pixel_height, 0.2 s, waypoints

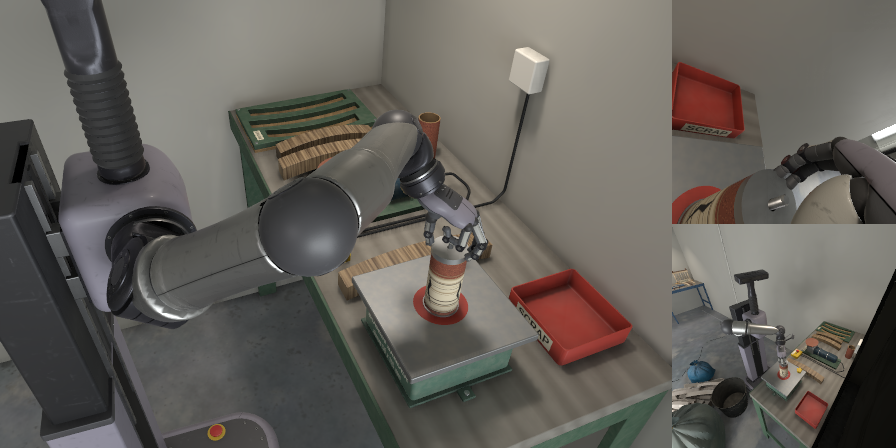R 176 562 621, 0 100 0, 90 0 -44, 49, tips 13 7 105, 20 69 105, 5 69 105, -8 34 54. Base. Camera 803, 0 64 77, 100 0 0

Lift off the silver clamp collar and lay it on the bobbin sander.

R451242247500500500484t501516498i499491499m500493498r500500499 B500500500
